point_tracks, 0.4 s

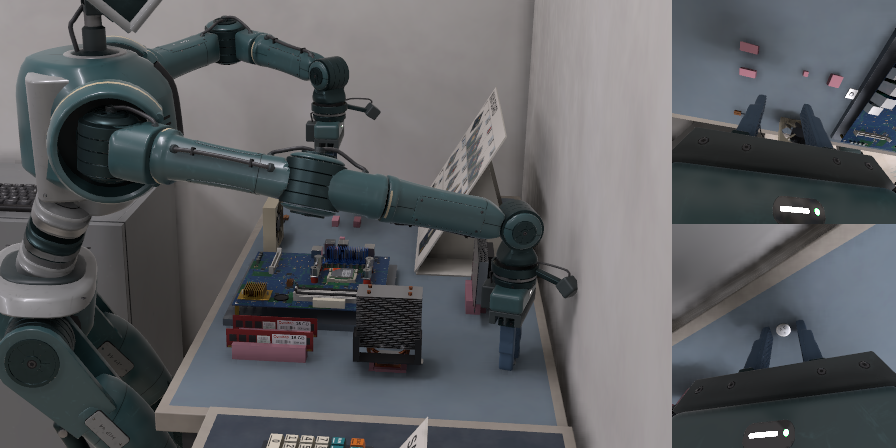R 261 197 1543, 0 94 34, -36 31 -88, 34. L -12 -90 2028, 1 94 34, -11 33 -94, 49. Base. Camera 708, 0 -94 -33
0: (513.4, 280.7, 1.503)
1: (512.3, 346.8, 1.567)
2: (504.6, 362.2, 1.520)
10: (328.5, 117.9, 1.988)
11: (327.0, 182.5, 1.996)
12: (330.9, 172.3, 2.061)
base: (0.000, 0.000, 0.000)

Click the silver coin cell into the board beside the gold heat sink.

0: (513.4, 280.2, 1.504)
1: (510.1, 351.4, 1.552)
2: (507.2, 357.0, 1.535)
